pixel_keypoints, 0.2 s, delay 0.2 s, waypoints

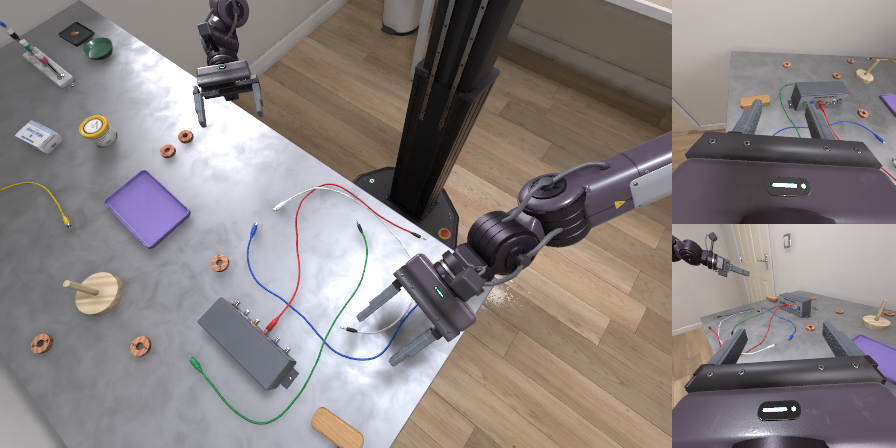R -222 -231 698, 22 92 -33, -97 21 -8, 110. L 65 160 475, -73 65 21, -59 -75 28, 63. Base. Camera 1490, -5 -41 -91

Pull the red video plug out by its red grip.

R389272500425328500364345500 L499565506452617572471647604 B500500500
